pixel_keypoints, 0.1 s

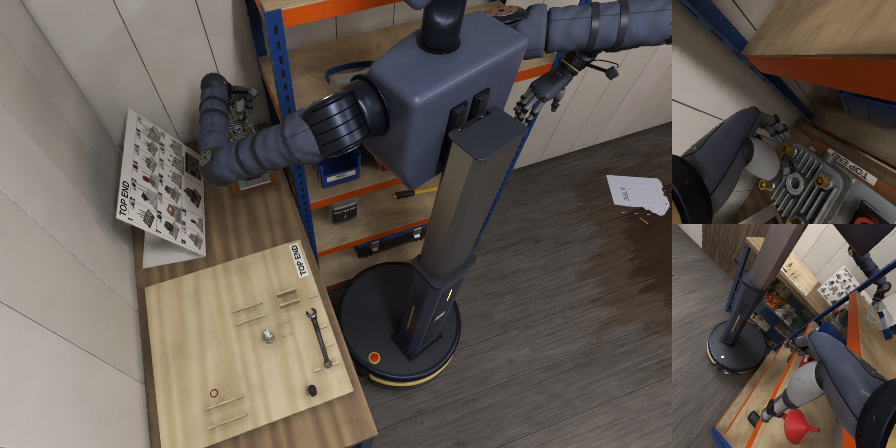R 602 -322 1259, 3 55 83, -88 41 -24, 96, tips 15 -12 123, 21 106 124, 4 106 125, -13 107 122, -28 104 102. L -296 -355 1385, 4 55 83, -15 83 -54, 30, tips 15 -24 124, 24 -69 125, 6 -69 125, -10 -40 64, -22 -40 57. Base. Camera 1135, -4 -55 -83

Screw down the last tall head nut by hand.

R716286500t500500500i500500500m500500500 L400291500411345499408328502t500500500i500500500m500500500r500500501l500500502 B500500500
